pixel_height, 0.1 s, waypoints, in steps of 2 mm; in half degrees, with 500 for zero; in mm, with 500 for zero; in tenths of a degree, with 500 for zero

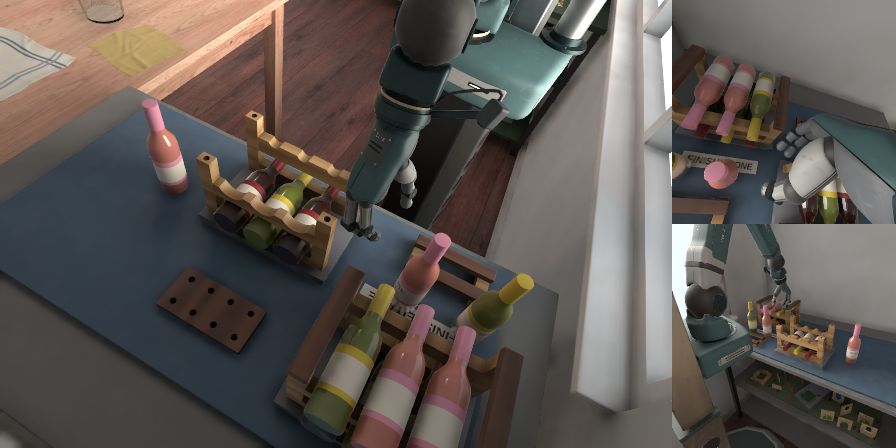R 125 398 310, 39 92 7, -73 35 -58, 48, tips 15 15 124, 24 79 126, 6 78 125. Base. Camera 1427, 11 81 58, 99 -13 0

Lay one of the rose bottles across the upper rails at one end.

R439223522522544479501t500500500i500500500m500500500 B500500500
